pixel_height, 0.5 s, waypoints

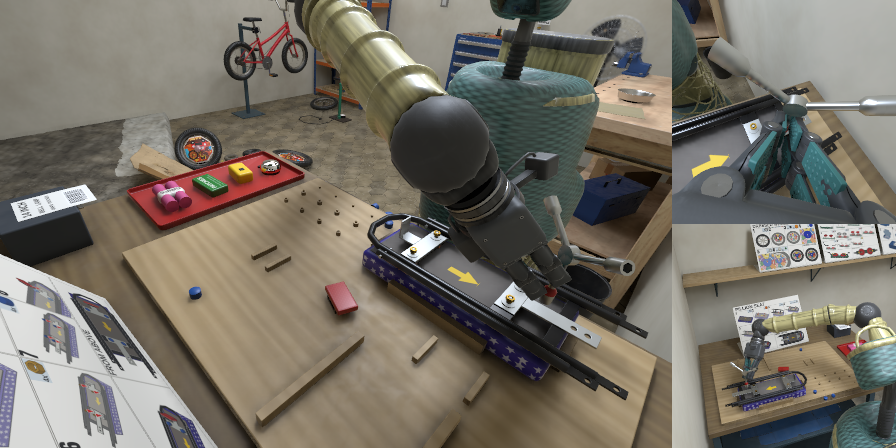R 262 280 318, 70 71 4, 6 1 -100, 7. Camera 415, 3 56 83, 100 -5 0

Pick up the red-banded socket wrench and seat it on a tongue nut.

R537274132500500500494
